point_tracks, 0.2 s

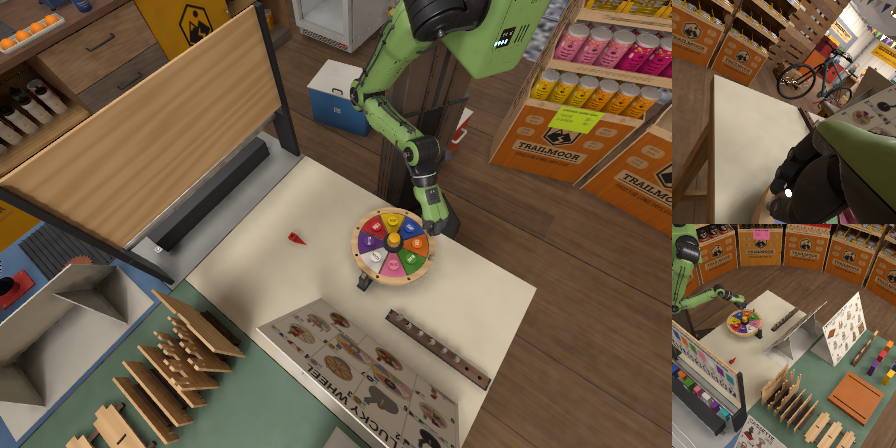R 269 6 852, 6 58 81, 28 77 -57, 4, tips 15 38 124, 23 56 125, 6 58 125, -10 43 56. Base. Camera 849, -6 -46 -89
0: (439.0, 197.7, 0.754)
1: (427.6, 221.9, 0.858)
2: (431.4, 228.3, 0.845)
3: (0.015, 0.038, 0.124)
4: (0.023, 0.056, 0.125)
5: (0.006, 0.058, 0.125)
6: (-0.010, 0.043, 0.056)
base: (0.000, 0.000, 0.000)

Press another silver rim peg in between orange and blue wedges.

0: (439.1, 197.8, 0.755)
1: (427.9, 222.4, 0.858)
2: (431.1, 227.9, 0.847)
3: (0.015, 0.053, 0.118)
4: (0.022, 0.049, 0.122)
5: (0.006, 0.049, 0.121)
